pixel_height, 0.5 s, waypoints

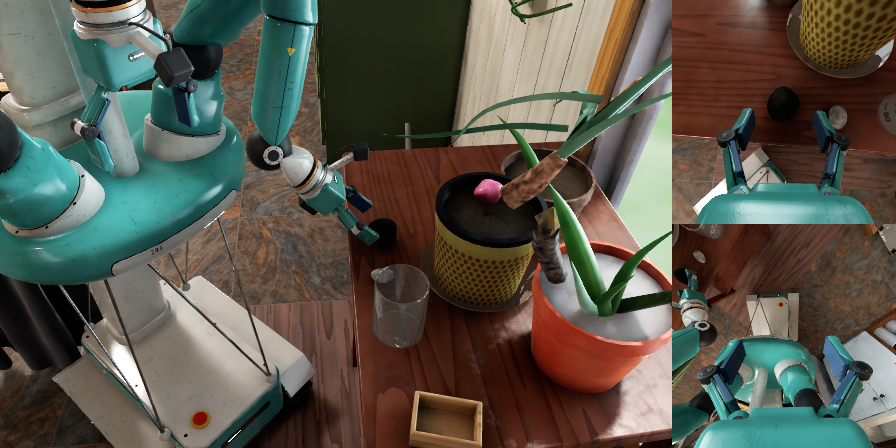R -210 336 508, 0 100 0, -66 0 -75, 96. L 47 656 734, 68 73 7, 9 1 -100, 73. Camera 711, -1 67 74, 100 2 0

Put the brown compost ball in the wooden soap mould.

R148143375500500500500 L376227037500500500500
